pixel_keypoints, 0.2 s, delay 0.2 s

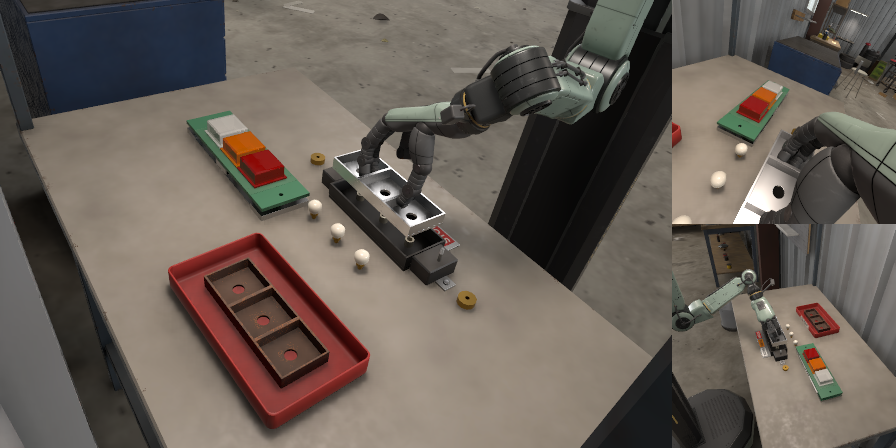R 81 -67 867, -32 80 50, -56 -59 58, 66, tips 19 14 149, 31 98 150, 8 99 150, -14 52 68. Base. Camera 597, 10 -75 -65

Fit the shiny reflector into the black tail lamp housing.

R580359520565476525538440514t503520497i500489499m500491499r500500500 B500500500
